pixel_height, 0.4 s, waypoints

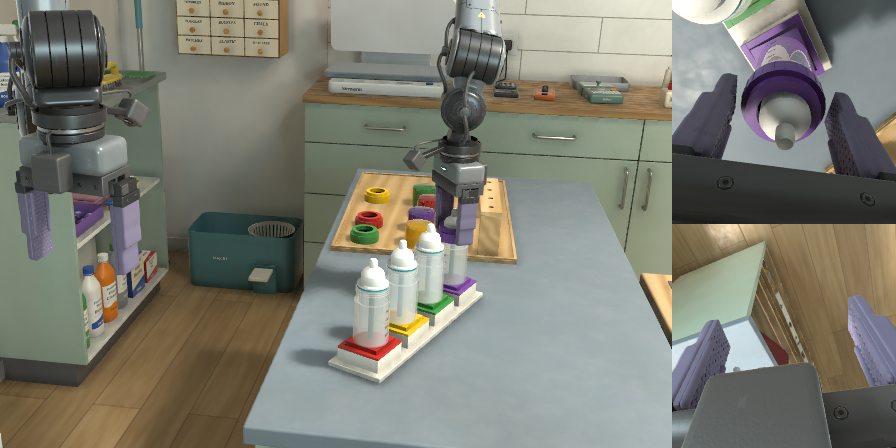R -256 324 780, 0 100 0, -95 0 32, 94. L 206 475 1273, 1 100 0, -30 0 95, 69. Base. Camera 605, 1 35 94, 100 -2 0

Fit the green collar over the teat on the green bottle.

R082251282 L453221143500501500499 B500500500
